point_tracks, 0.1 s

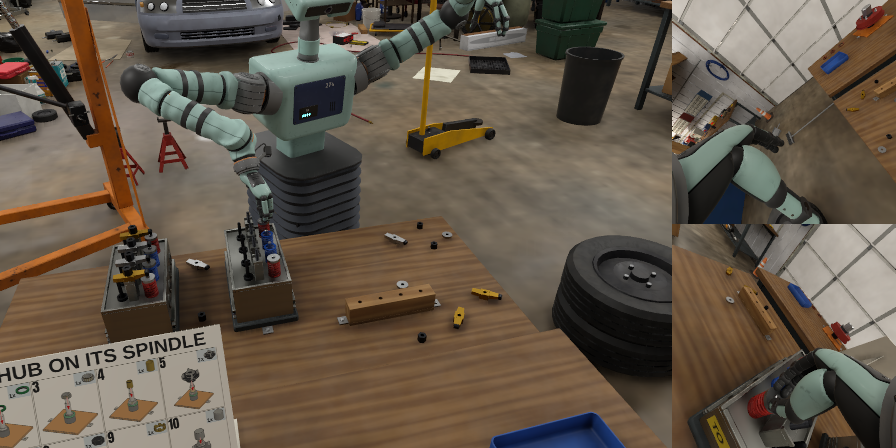R -179 -20 1285, 0 85 53, 52 45 -73, 9, tips 11 29 104, 17 50 105, 4 50 104. L 407 -527 1392, 1 85 53, -57 -43 70, 81, tips 13 10 103, 18 -89 104, 3 -90 105. Base. Camera 834, -1 -85 -53
0: (259.5, 171.5, 1.222)
1: (261.0, 212.4, 1.296)
2: (265.7, 217.4, 1.275)
3: (0.011, 0.029, 0.104)
4: (0.017, 0.050, 0.105)
5: (0.004, 0.050, 0.104)
10: (492.3, -20.5, 1.328)
11: (471.3, 25.2, 1.427)
12: (500.3, 31.4, 1.357)
13: (0.013, 0.010, 0.103)
14: (0.018, -0.089, 0.104)
15: (0.003, -0.090, 0.105)
base: (0.000, 0.000, 0.000)

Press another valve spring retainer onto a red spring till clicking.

0: (259.2, 173.7, 1.223)
1: (260.4, 213.9, 1.299)
2: (265.8, 219.7, 1.275)
3: (0.013, 0.027, 0.105)
4: (0.017, 0.054, 0.106)
5: (0.004, 0.054, 0.105)
10: (492.6, -20.4, 1.326)
11: (471.6, 25.4, 1.424)
12: (500.6, 31.6, 1.354)
